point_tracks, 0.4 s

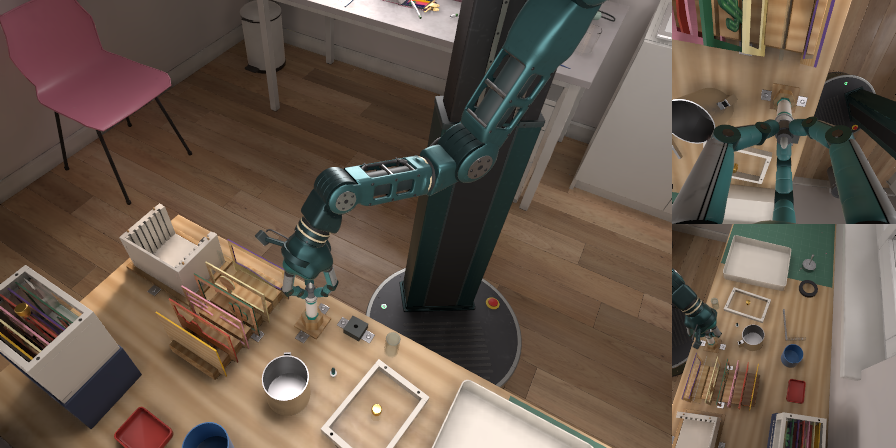R -52 129 973, 1 66 75, 79 -47 40, 15, tips 0 -15 151, 14 8 151, -14 8 151. Base. Camera 959, 0 -65 -76
0: (305.9, 250.6, 0.882)
1: (302.0, 292.2, 0.966)
2: (316.2, 283.0, 0.980)
3: (0.000, -0.015, 0.151)
4: (0.014, 0.008, 0.151)
5: (-0.014, 0.008, 0.151)
base: (0.000, 0.000, 0.000)

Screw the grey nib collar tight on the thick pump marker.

0: (306.3, 250.9, 0.882)
1: (302.3, 292.5, 0.965)
2: (316.8, 282.6, 0.980)
3: (0.000, -0.017, 0.151)
4: (0.015, 0.009, 0.151)
5: (-0.015, 0.009, 0.151)
